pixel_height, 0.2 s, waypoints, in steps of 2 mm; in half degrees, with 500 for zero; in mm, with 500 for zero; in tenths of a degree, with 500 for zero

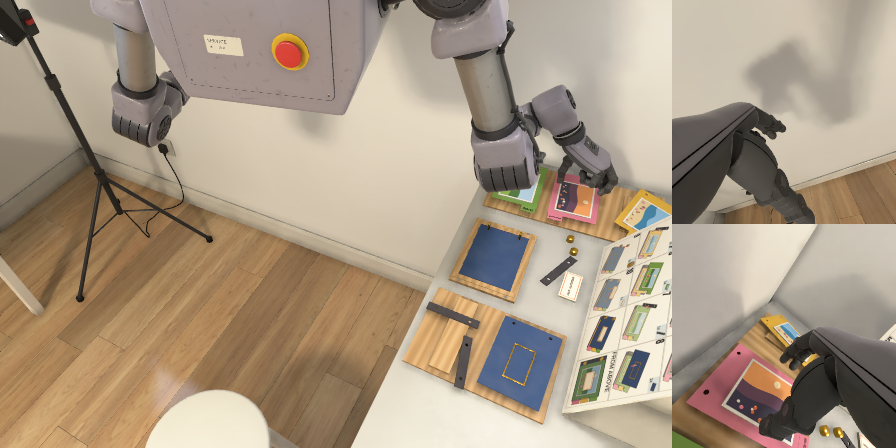R 531 817 875, 1 100 0, 91 -1 -42, 74, tips 15 2 124, 25 91 125, 5 91 125, -11 40 67, -27 38 60. L -328 726 1238, 0 100 0, -28 0 -96, 96, tips 15 12 123, 26 -105 124, 5 -106 125, -16 -106 122, -40 -102 103. Base. Camera 1619, -4 73 69, 100 5 0

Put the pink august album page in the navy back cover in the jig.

R578189390501499500501t500500499i500500500m500500500r500501500l500500500 L230081446500500500500 B500500500
